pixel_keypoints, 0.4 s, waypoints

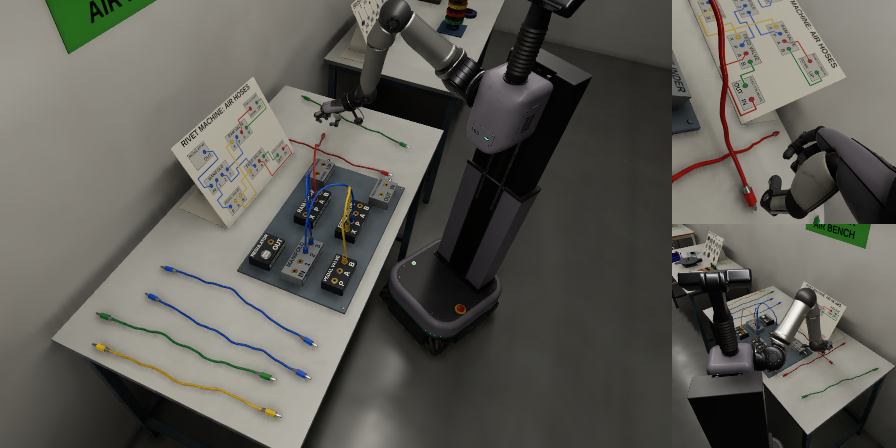R -39 -359 1666, -27 52 81, -96 -25 -15, 15, tips 14 20 90, 14 59 92, 6 36 62, -8 34 55. Base. Camera 1118, 4 -65 -76

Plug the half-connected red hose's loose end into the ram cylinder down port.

R486319509493346517481344521t501500500i500501500m500500500r500500499 B500500500
